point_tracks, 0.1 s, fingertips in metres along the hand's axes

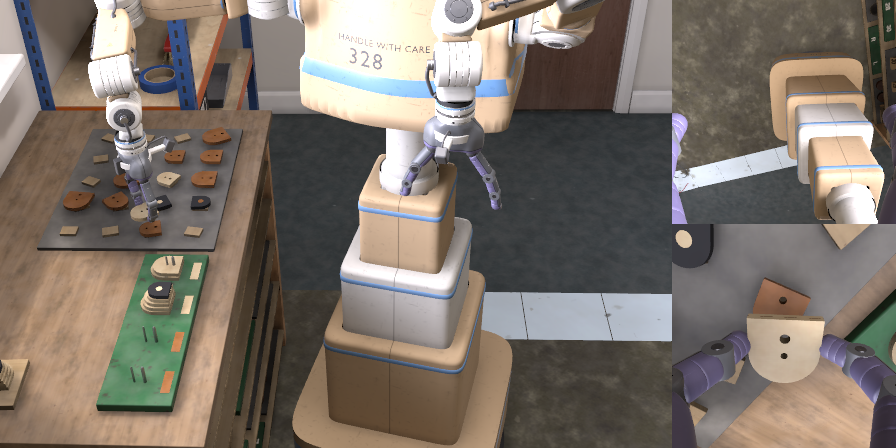R -390 -32 1929, 4 79 61, 55 50 -67, 43, tips 0 -30 146, 0 30 147. L 184 -47 1521, 3 79 61, -96 -15 25, 126, tips 0 75 146, 0 -74 147. Base. Camera 2022, -3 -79 -61
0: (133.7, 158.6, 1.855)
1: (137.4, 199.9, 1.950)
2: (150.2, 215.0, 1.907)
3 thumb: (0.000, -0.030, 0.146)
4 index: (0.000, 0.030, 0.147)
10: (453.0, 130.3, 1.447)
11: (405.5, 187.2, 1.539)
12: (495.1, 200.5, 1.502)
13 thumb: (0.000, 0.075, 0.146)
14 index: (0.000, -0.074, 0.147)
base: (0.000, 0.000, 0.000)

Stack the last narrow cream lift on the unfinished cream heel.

0: (136.2, 172.6, 1.815)
1: (144.8, 215.1, 1.907)
2: (146.9, 229.3, 1.870)
3 thumb: (0.000, -0.023, 0.145)
4 index: (0.000, 0.021, 0.145)
10: (453.1, 130.4, 1.447)
11: (405.6, 187.2, 1.539)
12: (495.2, 200.6, 1.502)
